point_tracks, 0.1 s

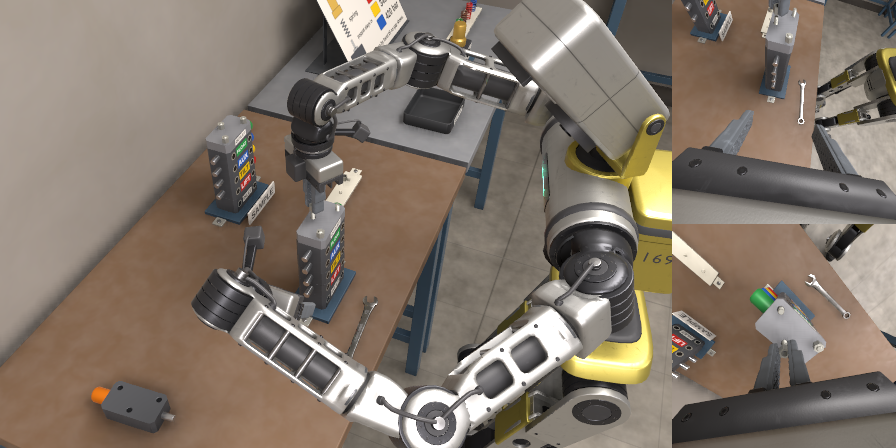R -38 -38 1153, 0 72 70, 55 58 -59, 12. L -82 116 996, 26 11 96, 92 28 -28, 79. Base. Camera 1856, 0 -72 -69
0: (312.1, 147.2, 1.069)
1: (308.6, 196.5, 1.162)
2: (318.4, 206.7, 1.143)
10: (250.6, 298.8, 0.881)
11: (310.5, 309.3, 0.982)
12: (252.5, 288.9, 1.010)
base: (0.000, 0.000, 0.000)

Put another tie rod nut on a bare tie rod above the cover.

0: (312.2, 150.3, 1.073)
1: (310.5, 200.9, 1.163)
2: (316.6, 207.4, 1.151)
10: (250.6, 298.9, 0.881)
11: (310.5, 309.3, 0.982)
12: (252.5, 288.9, 1.010)
